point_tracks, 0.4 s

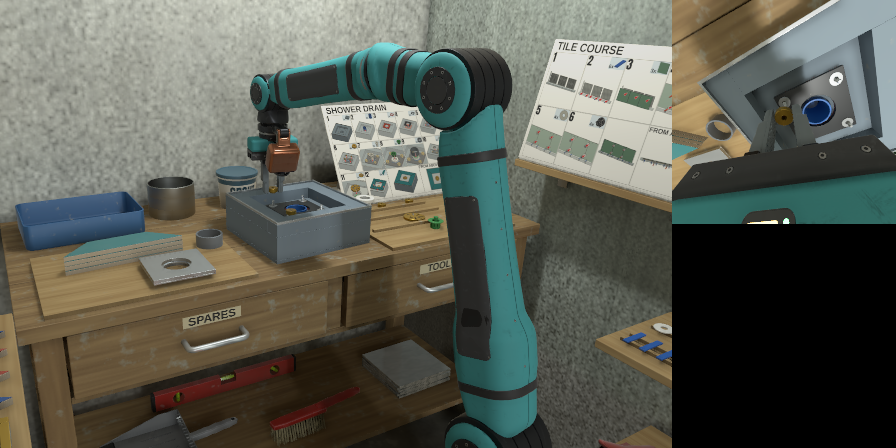R -152 -88 1411, -4 94 34, 93 -9 36, 24. Camera 517, 3 -94 -34
0: (271.7, 136.7, 1.371)
1: (262.8, 186.9, 1.403)
2: (280.5, 185.6, 1.419)

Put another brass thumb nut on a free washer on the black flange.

0: (272.2, 137.9, 1.372)
1: (265.6, 187.8, 1.407)
2: (278.8, 186.9, 1.419)
